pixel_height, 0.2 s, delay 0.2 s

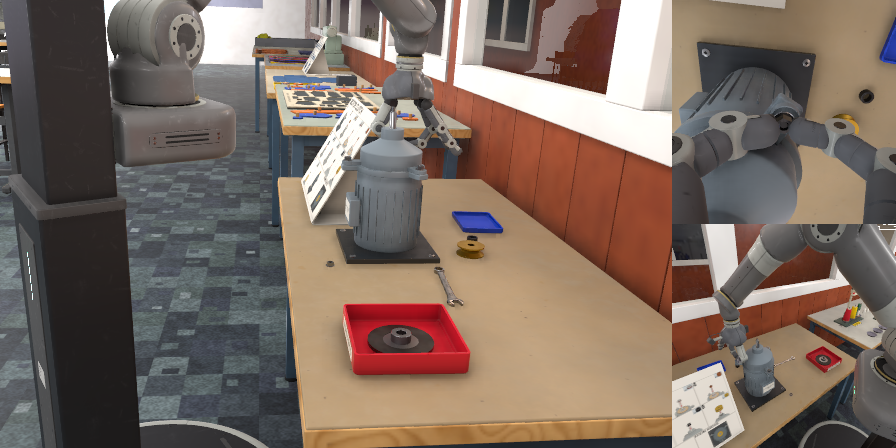R 164 280 1441, 0 100 0, 99 0 16, 6, tips 0 -16 158, 30 116 164, 0 14 160, -30 114 166. Base. Camera 488, 1 31 95, 100 -4 0

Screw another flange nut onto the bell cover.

R403148208500520500494t500505497i500487508m500492496r500495504 B500500500
